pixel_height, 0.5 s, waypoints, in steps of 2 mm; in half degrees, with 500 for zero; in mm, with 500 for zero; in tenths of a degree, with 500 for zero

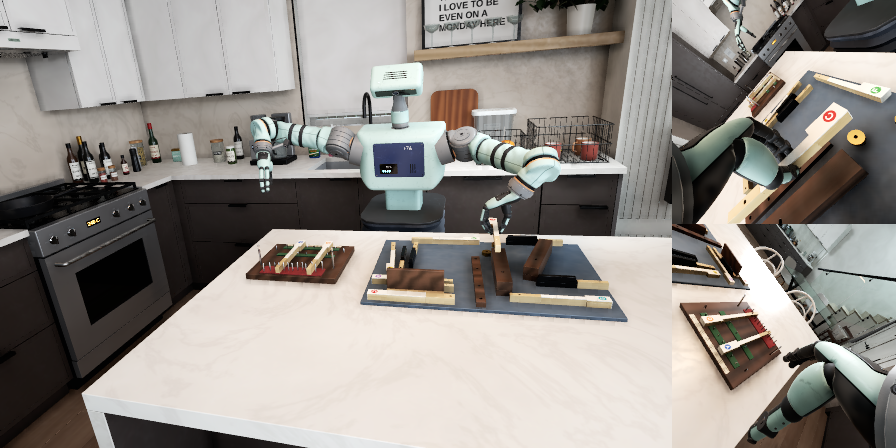R -253 328 1394, 0 100 0, -3 0 -100, 81, tips 13 -10 103, 20 89 104, 5 90 105. L 393 418 1071, 0 100 0, 97 0 -26, 8, tips 12 -28 104, 19 -49 105, 5 -49 105. Base. Camera 1450, -3 33 95, 100 8 0

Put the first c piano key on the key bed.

R267185561t500500499i500500500m500500500 L424227518500500500492t501491497i499505498m499504499 B500500500
